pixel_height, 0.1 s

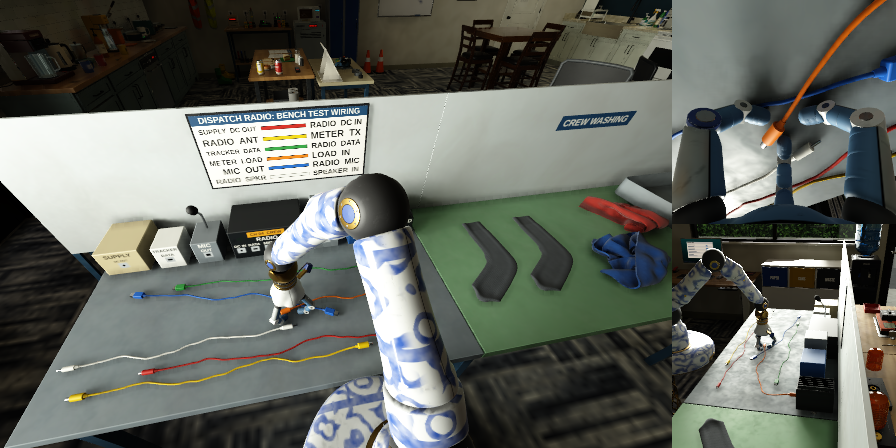R -131 722 415, -1 100 1, 43 1 -90, 35, tips 0 -25 133, 23 13 133, -22 13 132. Base. Head -10 42. Camera 722, 0 67 74, 100 0 0

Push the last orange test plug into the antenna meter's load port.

R291311000500500500501t500500500i501500501m500499500
